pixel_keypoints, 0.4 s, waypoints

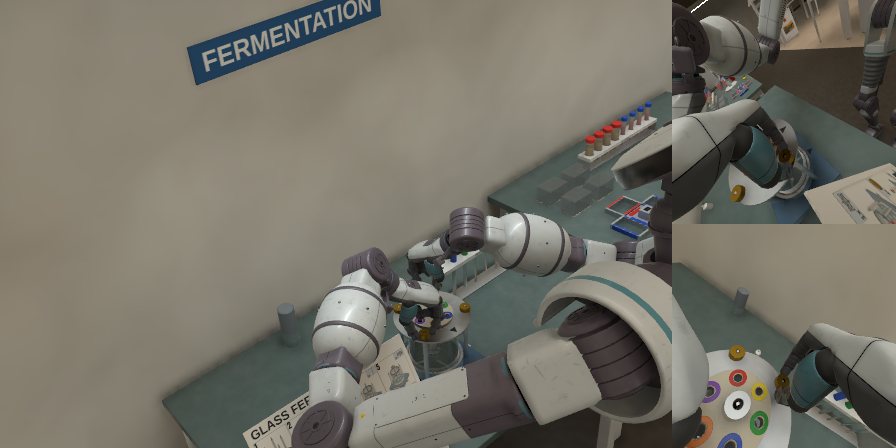R 234 162 1817, 11 82 56, -67 -36 65, 10, tips 19 37 153, 23 79 155, 9 54 82. L 210 256 1684, 13 82 56, -92 31 -23, 9, tips 20 -37 153, 24 -80 154, 9 -54 84. Base. Camera 1378, -12 -82 -55

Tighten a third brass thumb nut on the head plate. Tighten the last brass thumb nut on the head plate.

R587538501596593504581592498t500499499i500503500m500500501 L583599497582664492589648503t499501499i500500499m500500501 B500500500
